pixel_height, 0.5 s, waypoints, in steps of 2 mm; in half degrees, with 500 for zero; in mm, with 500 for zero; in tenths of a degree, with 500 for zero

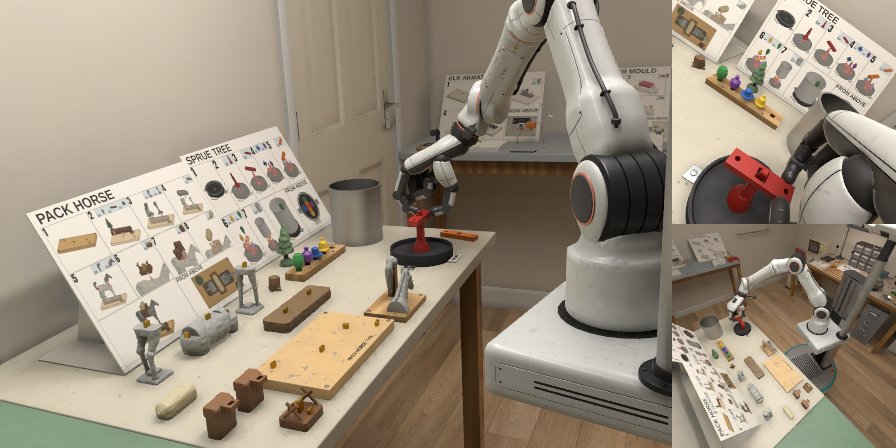R 168 437 1546, -6 100 -5, -91 -4 41, 8, tips 25 44 155, 25 85 156, 9 64 89, -15 61 79, -31 59 72. Base. Camera 1341, -2 27 96, 100 8 0

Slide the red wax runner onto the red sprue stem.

R424218449500500500492t500508497i501492496m500500500r500501500l501500500 B500500500
